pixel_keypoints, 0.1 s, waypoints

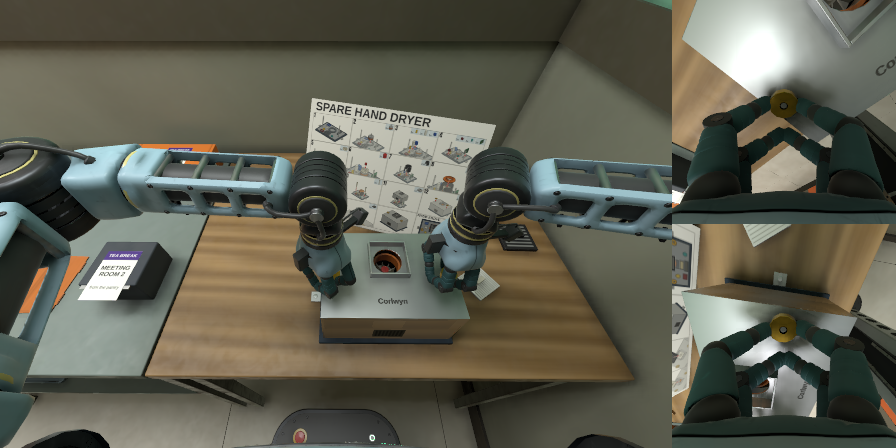R 191 93 486, 1 63 77, 15 77 -63, 20, tips 17 -19 129, 19 18 131, -19 5 126, -19 -4 125. L -20 99 482, 0 63 77, 67 58 -47, 21, tips 17 18 129, 19 -19 131, -19 -4 125, -19 4 125. Base. Camera 1393, 0 -63 -78

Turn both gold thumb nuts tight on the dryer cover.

R626509512602559501602577521t502537475i500449450m500463462r500537463 L481516512487583513484566506t501462475i500553449m500537462r500463463 B500500500
